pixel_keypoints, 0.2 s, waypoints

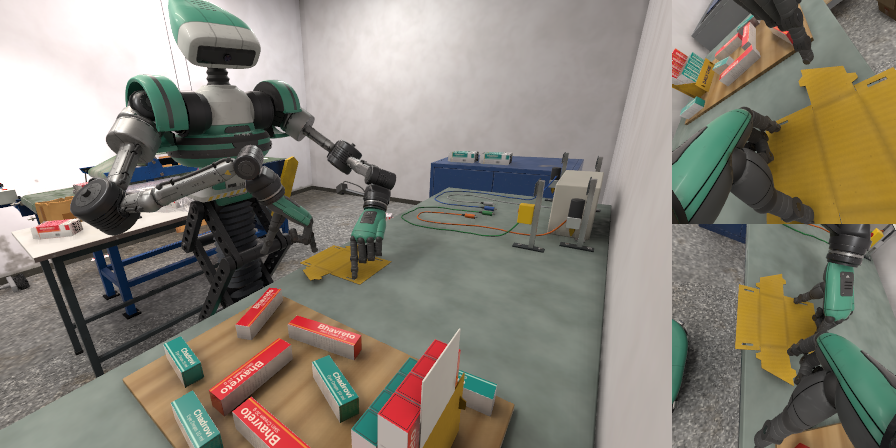R -104 57 745, -14 93 33, 93 1 38, 72, tips 15 -12 123, 15 105 124, 6 44 74, -10 40 66, -22 39 60. L 68 100 804, 6 95 32, 42 -31 85, 71, tips 16 12 121, 15 -105 124, 6 -43 74, -10 -40 66, -21 -39 60. Base. Camera 376, -5 -94 -33

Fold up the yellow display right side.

R459462501436537502472536500t500500500i500499500m500500500r500500500l500499500 L524496505532553503520576512t503496502i500496498m500500500r499500500l500500500 B499500500
